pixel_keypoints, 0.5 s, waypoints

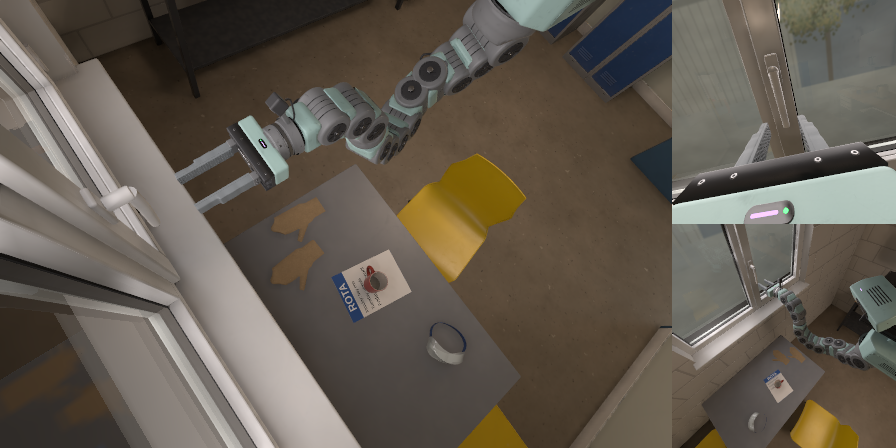R -225 -53 547, -80 54 -25, -58 -80 14, 48. Base. Camera 2171, 19 -31 -93

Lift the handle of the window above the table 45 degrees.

R379433470321519467298467468 B500500500
